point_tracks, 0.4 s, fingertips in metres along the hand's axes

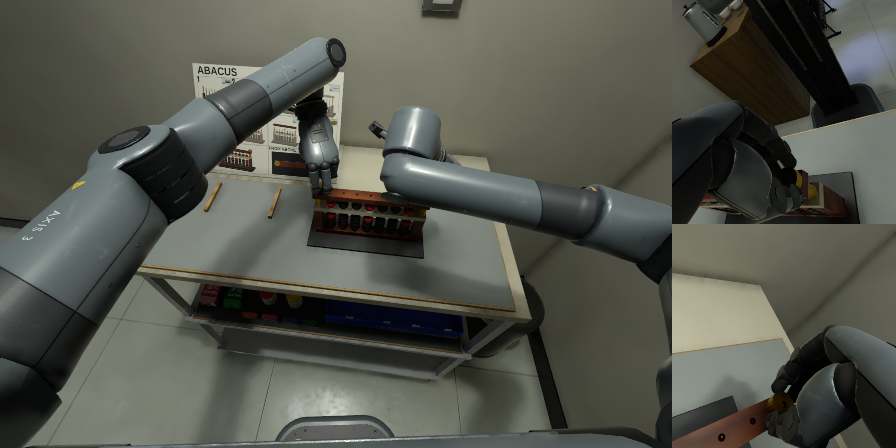R 193 -63 628, 0 61 79, 87 -40 30, 18, tips 16 29 123, 25 62 124, 6 64 124, -14 43 56. L -43 -87 644, 0 61 79, -34 -74 57, 17, tips 17 -30 124, 25 -64 124, 6 -64 125, -14 -43 56. Camera 634, 0 -62 -79
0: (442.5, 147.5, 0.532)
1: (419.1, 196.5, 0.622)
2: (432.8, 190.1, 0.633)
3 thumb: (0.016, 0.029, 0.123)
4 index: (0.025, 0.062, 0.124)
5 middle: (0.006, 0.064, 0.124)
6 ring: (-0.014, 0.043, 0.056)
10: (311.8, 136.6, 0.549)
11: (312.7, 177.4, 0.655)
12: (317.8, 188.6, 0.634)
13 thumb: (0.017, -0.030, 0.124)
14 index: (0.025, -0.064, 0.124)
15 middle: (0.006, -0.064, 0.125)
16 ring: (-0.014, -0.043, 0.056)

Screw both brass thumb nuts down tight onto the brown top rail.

0: (442.7, 146.8, 0.532)
1: (419.7, 196.2, 0.621)
2: (432.8, 189.4, 0.633)
3 thumb: (0.015, 0.028, 0.123)
4 index: (0.025, 0.063, 0.124)
5 middle: (0.006, 0.065, 0.124)
6 ring: (-0.014, 0.042, 0.057)
10: (312.5, 135.9, 0.548)
11: (313.1, 177.2, 0.653)
12: (318.5, 187.9, 0.633)
14 index: (0.025, -0.065, 0.124)
16 ring: (-0.013, -0.043, 0.056)
